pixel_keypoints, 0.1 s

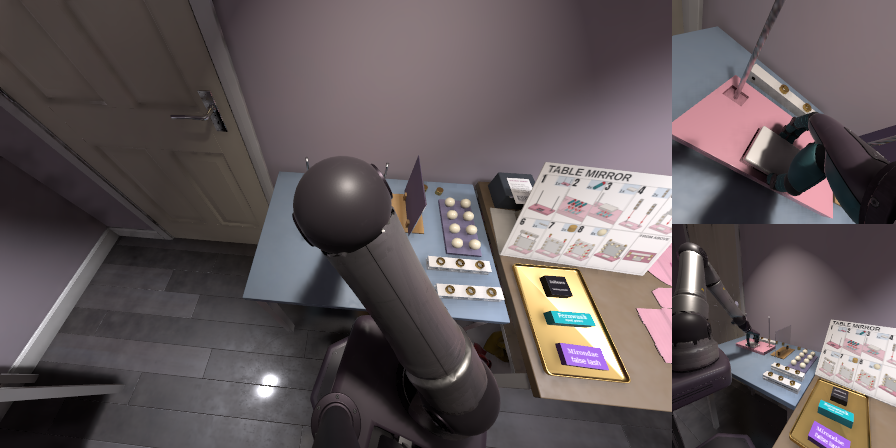R 27 -18 837, -1 53 85, 10 -84 53, 54, tips 15 11 125, 24 80 125, 6 80 125, -10 43 56, -22 41 51. Base. Camera 745, 0 -53 -85

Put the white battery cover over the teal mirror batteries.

R508459501506503506508481497t501517498i499491499m500491499r500500500l501499501
